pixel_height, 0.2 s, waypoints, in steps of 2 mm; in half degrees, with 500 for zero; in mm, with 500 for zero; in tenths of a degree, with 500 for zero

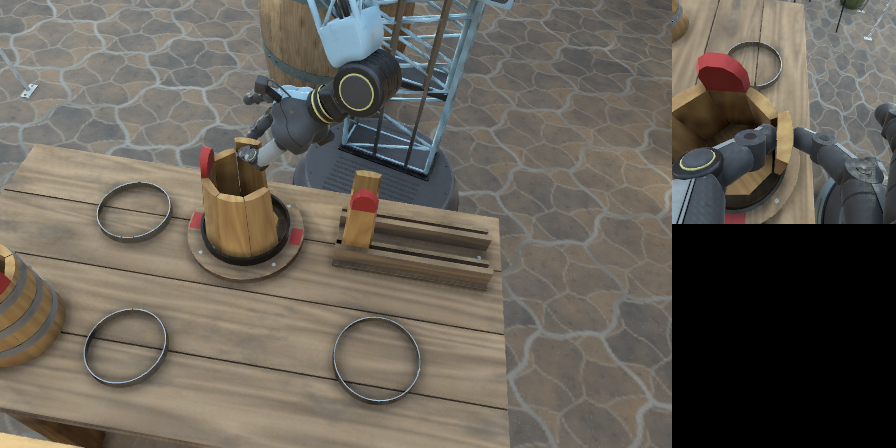R -110 673 653, -69 70 18, 17 -9 98, 8, tips 0 -17 175, 30 94 176, 0 15 178, -30 95 176. Base. Camera 1630, 6 81 58, 100 -7 0

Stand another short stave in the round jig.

R250149473502500499492t500519491i500500500m500470483r500500500 B500500500
